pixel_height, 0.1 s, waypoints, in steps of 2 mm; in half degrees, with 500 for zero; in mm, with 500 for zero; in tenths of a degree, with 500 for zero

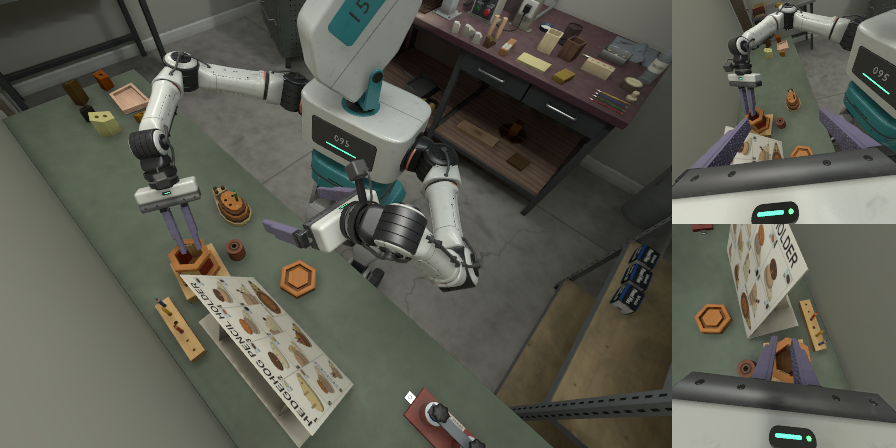R -318 736 390, 21 83 -51, -93 1 -37, 25. L -40 523 368, -59 60 54, 72 10 69, 128. Base. Camera 1789, 6 84 54, 100 -7 0

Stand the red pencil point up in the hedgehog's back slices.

R183266517500495501500 L296207633501501500500 B500500500
